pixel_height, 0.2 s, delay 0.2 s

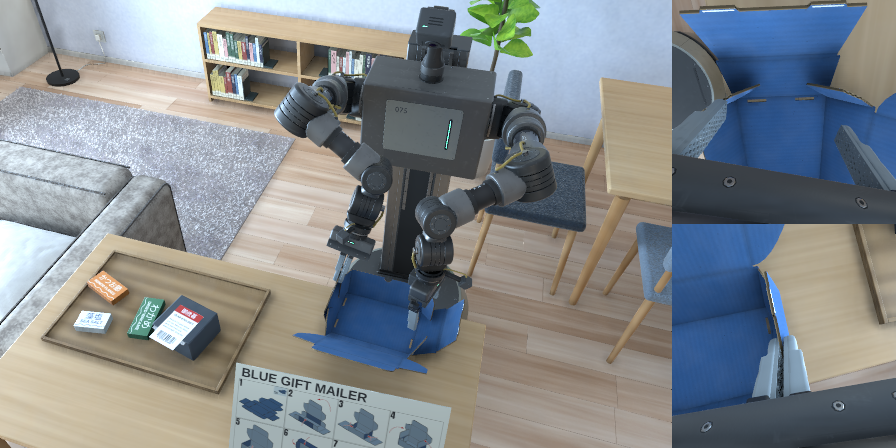R 23 1089 953, -31 87 -39, -93 -18 32, 3. L 233 1115 872, 0 100 -2, -55 -1 -83, 110. Base. Camera 1227, 1 69 73, 100 -1 0

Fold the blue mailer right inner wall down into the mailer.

R339279128499499497497 L427309111502473501500 B500500500
